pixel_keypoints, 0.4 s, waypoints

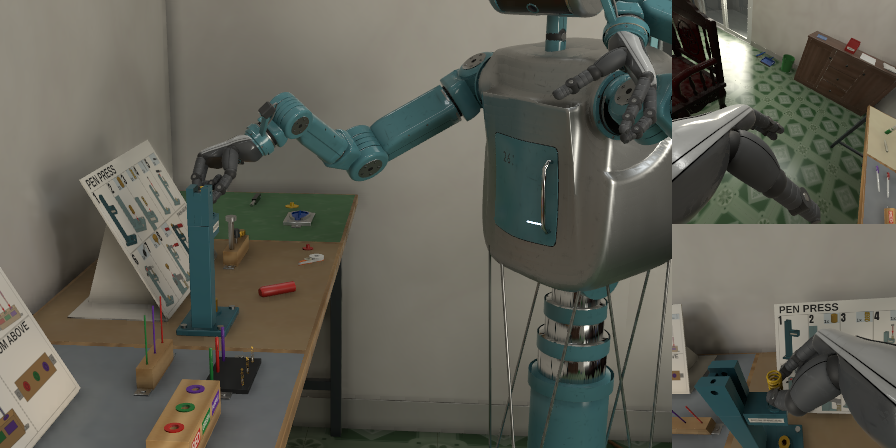R -236 -52 1745, -24 85 -46, -93 -7 36, 3, tips 15 30 124, 17 57 125, 6 39 74. L 355 -157 1333, -72 68 -15, -61 -50 61, 96, tips 15 12 123, 21 -106 124, 4 -106 125. Base. Camera 628, 0 -97 -25

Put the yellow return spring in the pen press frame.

R390390501376471502368470501t502515496i502486494m500500500 L812245500
